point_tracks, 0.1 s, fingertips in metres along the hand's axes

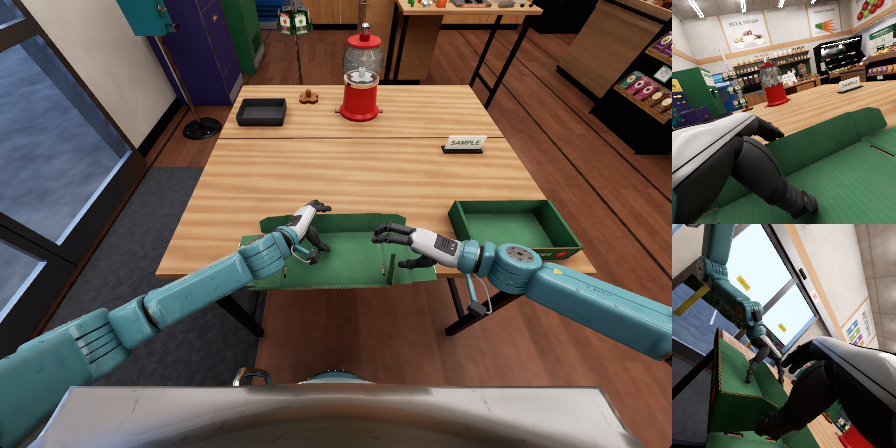R 122 61 545, -60 20 78, -67 -66 -34, 79, tips 15 0 124, 21 94 125, 4 94 125. L -27 14 651, 51 27 81, 0 95 -32, 95, tips 19 4 124, 22 -106 124, 4 -106 125. Base. Head 0 54. Camera 1424, 0 -59 -81
0: (440.1, 242.8, 0.452)
1: (402.8, 263.8, 0.562)
2: (376.2, 236.0, 0.528)
3 thumb: (0.015, 0.000, 0.124)
4 index: (0.021, 0.094, 0.125)
5 middle: (0.004, 0.094, 0.125)
10: (295.7, 214.6, 0.553)
11: (324.4, 249.7, 0.633)
12: (325.2, 208.0, 0.669)
13 thumb: (0.019, 0.004, 0.124)
14 index: (0.022, -0.106, 0.124)
15 middle: (0.004, -0.106, 0.125)
base: (0.000, 0.000, 0.000)
head: (0.000, 0.940)

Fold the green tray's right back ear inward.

0: (439.5, 242.2, 0.453)
1: (402.4, 263.4, 0.563)
2: (375.7, 235.5, 0.529)
10: (296.3, 218.3, 0.561)
11: (324.1, 251.8, 0.643)
12: (324.8, 210.3, 0.677)
13 thumb: (0.009, 0.006, 0.123)
